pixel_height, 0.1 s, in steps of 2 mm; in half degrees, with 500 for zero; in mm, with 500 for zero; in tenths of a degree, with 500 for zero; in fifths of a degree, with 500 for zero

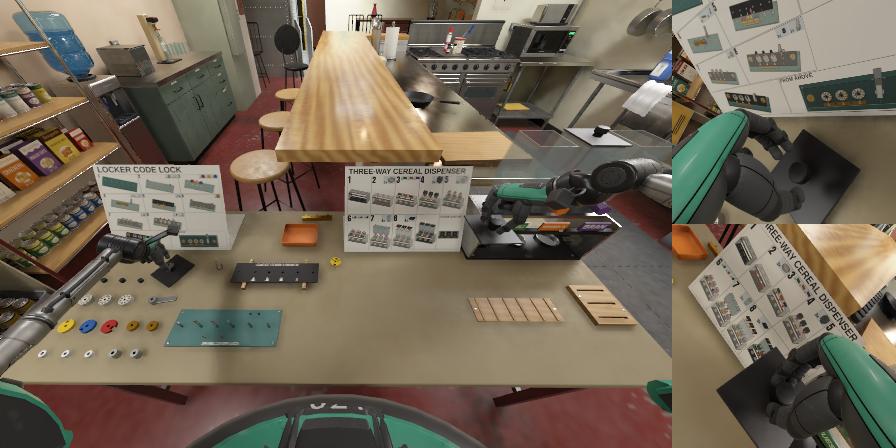R 383 388 380, 0 100 0, -42 0 91, 18, tips 15 28 124, 24 60 125, 6 62 125, -10 43 56, -22 41 51. L -551 603 416, 0 100 0, 62 1 -78, 40, tips 15 -19 124, 24 -75 126, 6 -74 126, -10 -40 67, -22 -39 60. Base. Head 0 45. Camera 1457, 0 71 70, 100 0 0

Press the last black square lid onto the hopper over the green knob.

R493223535500500500485t501512497i499495498m500493497r500500500l500500500 L167264419500500500501t500500500i500500500m500500500l500500500 B500500500 E500500
